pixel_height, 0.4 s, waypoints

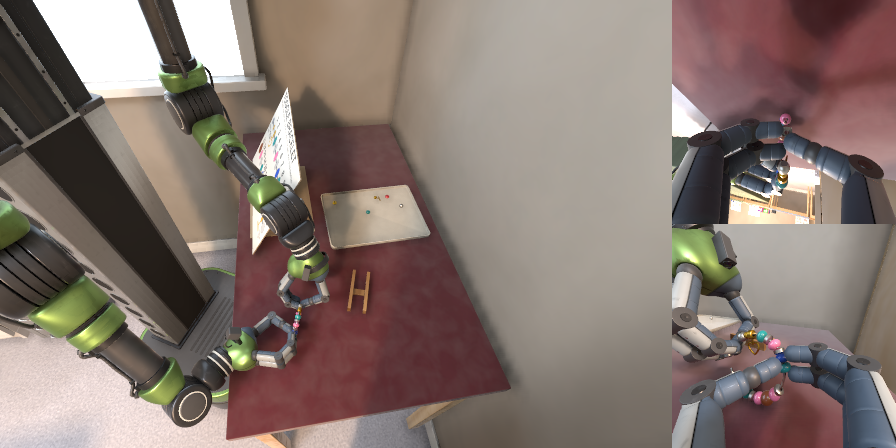R -71 674 250, 96 -4 29, 27 -19 -94, 4, tips 0 -11 129, 12 9 130, -12 11 131. L -69 687 317, -19 88 -44, 98 15 -14, 0, tips 0 8 129, 12 -9 131, -12 -5 129. Base. Camera 732, 2 77 64, 100 -2 0

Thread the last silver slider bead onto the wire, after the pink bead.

R295332058500500500496t500504498i500497498m500492494 Lt500498499i500503498m500500500 B500500500
